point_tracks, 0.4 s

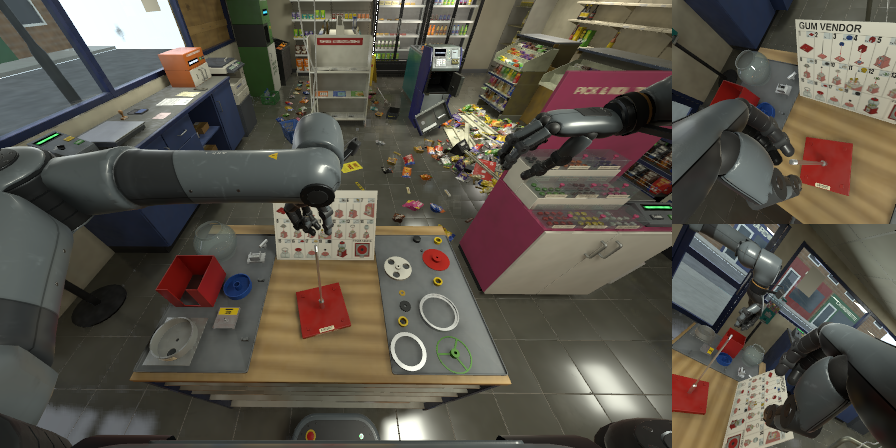R 360 -112 441, -40 58 71, -90 -40 -17, 35, tips 17 21 124, 26 72 125, 6 72 124, -13 41 67. L -36 9 511, 32 76 56, 78 12 -62, 22, tips 17 -27 123, 25 -66 124, 6 -66 124, -13 -41 67. Base. Head 0 46. Camera 812, 0 -70 -72
0: (592.0, 108.4, 0.355)
1: (528.3, 172.0, 0.446)
2: (507.3, 159.6, 0.436)
3: (0.017, 0.021, 0.124)
4: (0.026, 0.072, 0.125)
5: (0.006, 0.072, 0.124)
6: (-0.013, 0.041, 0.067)
10: (297.5, 181.5, 0.444)
11: (326.3, 228.4, 0.498)
12: (312.8, 225.9, 0.524)
13: (0.017, -0.027, 0.123)
14: (0.025, -0.066, 0.124)
15: (0.006, -0.066, 0.124)
16: (-0.013, -0.041, 0.067)
base: (0.000, 0.000, 0.000)
head: (0.000, 0.802)

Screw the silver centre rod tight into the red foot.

0: (591.8, 108.3, 0.355)
1: (528.3, 172.0, 0.446)
2: (507.1, 159.5, 0.436)
3: (0.017, 0.020, 0.124)
10: (297.3, 193.9, 0.462)
11: (322.7, 238.3, 0.519)
12: (309.2, 235.4, 0.542)
13: (0.017, -0.028, 0.123)
14: (0.025, -0.066, 0.125)
15: (0.006, -0.066, 0.125)
16: (-0.013, -0.040, 0.066)
